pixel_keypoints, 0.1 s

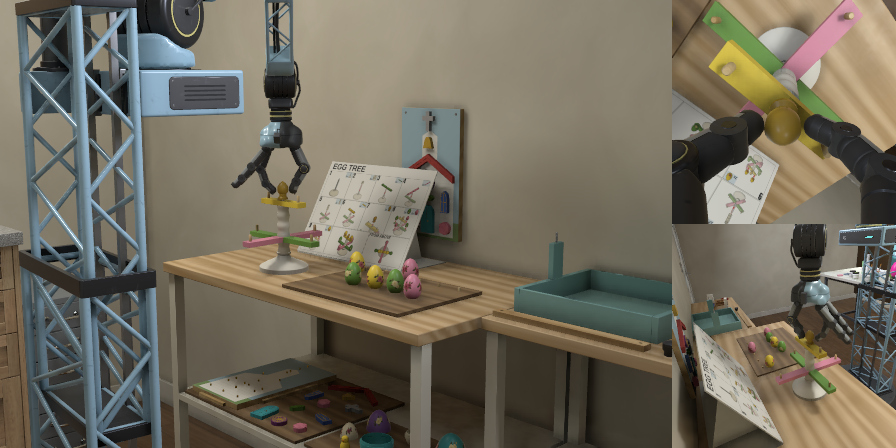R -145 -103 2434, 1 99 17, -99 -1 11, 33, tips 0 -29 175, 30 122 159, 0 27 178, -30 123 158. Camera 527, -1 -99 -16

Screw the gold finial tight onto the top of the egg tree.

R445376500456441505436443495t500500500i500504496m500500500r500502498
